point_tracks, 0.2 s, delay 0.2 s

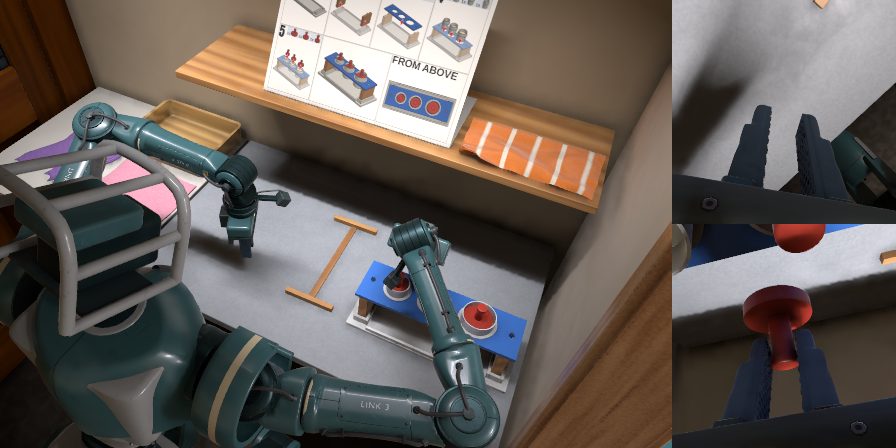R 184 50 1098, 26 11 96, -90 -34 28, 19. L -192 50 1141, -3 68 73, -2 73 -68, 20. Base. Camera 1012, 3 -68 -73
0: (417.0, 242.6, 0.983)
1: (431.9, 250.1, 1.093)
2: (414.3, 243.6, 1.103)
10: (240.9, 207.4, 1.053)
11: (245.3, 253.4, 1.127)
12: (247.7, 239.3, 1.155)
base: (0.000, 0.000, 0.000)

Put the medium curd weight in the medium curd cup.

0: (434.2, 274.7, 0.920)
1: (443.7, 277.7, 1.032)
2: (433.9, 273.9, 1.038)
10: (240.7, 207.4, 1.053)
11: (245.2, 253.3, 1.127)
12: (247.6, 239.3, 1.154)
